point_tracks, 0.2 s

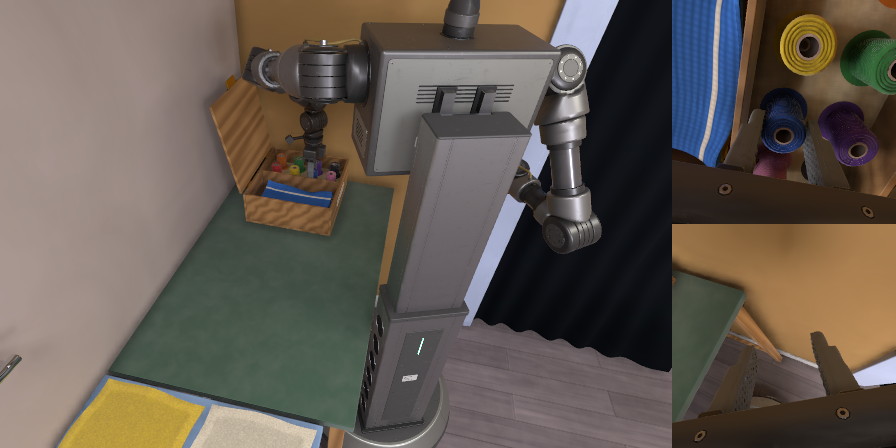R 407 -168 1423, -28 10 96, 93 -21 29, 50. L -88 -194 1531, -6 75 65, 20 -63 75, 36. Base. Camera 969, 6 -75 -65
0: (473.4, 166.4, 1.308)
1: (444.0, 176.2, 1.412)
2: (461.1, 172.7, 1.433)
10: (312.2, 142.5, 1.452)
11: (313.2, 167.0, 1.552)
12: (309.5, 175.1, 1.510)
base: (0.000, 0.000, 0.000)

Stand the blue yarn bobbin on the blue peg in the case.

10: (312.1, 142.8, 1.453)
11: (313.6, 166.1, 1.558)
12: (309.0, 176.4, 1.505)
